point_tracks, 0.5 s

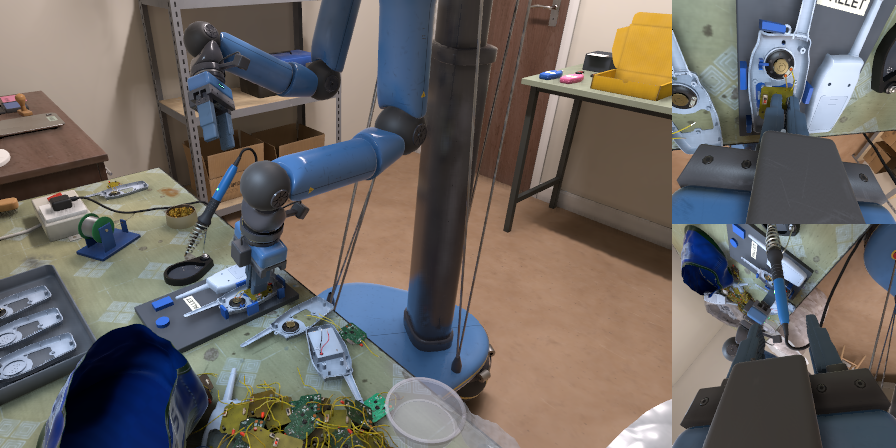R -233 -170 962, 21 96 -20, 31 13 94, 50. L -143 107 868, -17 74 66, -59 -61 53, 7. Base. Camera 552, 0 -87 -49
0: (208.9, 83.8, 0.987)
1: (208.6, 132.3, 0.929)
2: (227.6, 142.9, 0.996)
10: (260.0, 234.5, 0.789)
11: (251.9, 277.6, 0.875)
12: (259.4, 287.7, 0.861)
base: (0.000, 0.000, 0.000)

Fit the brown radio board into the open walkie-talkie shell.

0: (207.5, 100.7, 0.979)
1: (207.9, 150.6, 0.921)
2: (226.8, 160.0, 0.988)
10: (260.0, 219.3, 0.767)
11: (248.4, 263.9, 0.852)
12: (255.9, 275.0, 0.837)
base: (0.001, 0.000, 0.000)
